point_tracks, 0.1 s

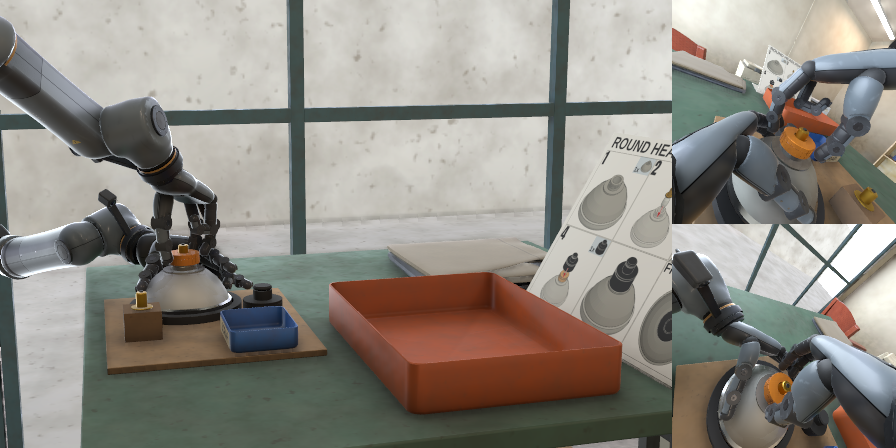R -229 39 1390, 0 98 18, 53 -16 83, 53, tips 17 12 124, 27 81 125, 6 81 124, -13 40 67. L -229 88 1397, 23 56 -80, -97 13 -18, 96, tips 21 16 121, 31 -120 117, 6 -109 123, -22 -144 97. Base. Camera 388, -1 -98 -18
0: (179.8, 169.6, 1.368)
1: (166.0, 253.5, 1.360)
2: (198.4, 244.7, 1.420)
3: (0.017, 0.012, 0.124)
4: (0.027, 0.081, 0.125)
5: (0.006, 0.081, 0.124)
6: (-0.013, 0.040, 0.067)
10: (176.4, 236.4, 1.493)
11: (144.6, 287.1, 1.386)
12: (221.7, 276.0, 1.407)
13: (0.021, 0.016, 0.121)
14: (0.031, -0.120, 0.117)
15: (0.006, -0.109, 0.123)
16: (-0.022, -0.144, 0.097)
base: (0.000, 0.000, 0.000)

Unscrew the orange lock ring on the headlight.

0: (180.4, 171.2, 1.367)
1: (162.1, 254.1, 1.366)
2: (203.6, 247.0, 1.413)
5: (0.006, 0.082, 0.124)
10: (177.5, 240.2, 1.494)
11: (145.3, 291.1, 1.388)
12: (222.5, 281.1, 1.409)
13: (0.017, 0.006, 0.124)
15: (0.006, -0.096, 0.125)
